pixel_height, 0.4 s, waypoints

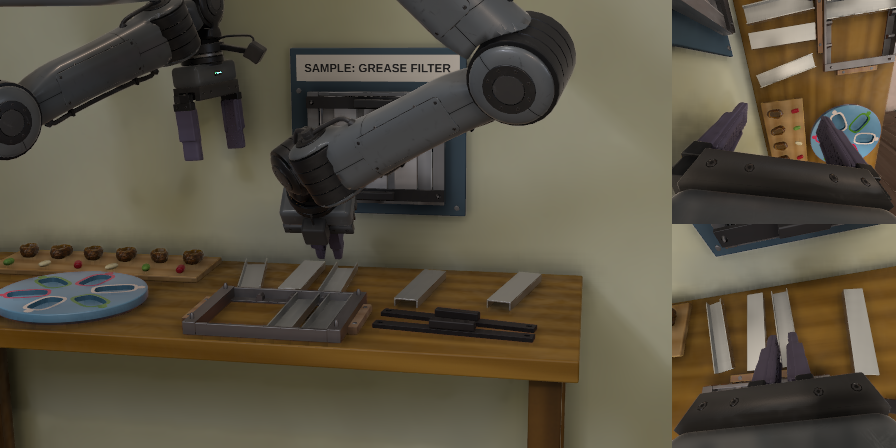R -16 389 1539, 13 71 69, 98 -1 -18, 14. L -185 260 1649, 10 99 -3, -51 3 -86, 94. Camera 460, 0 23 97, 100 2 0

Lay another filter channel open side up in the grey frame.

R347253047500499501500 L214145200
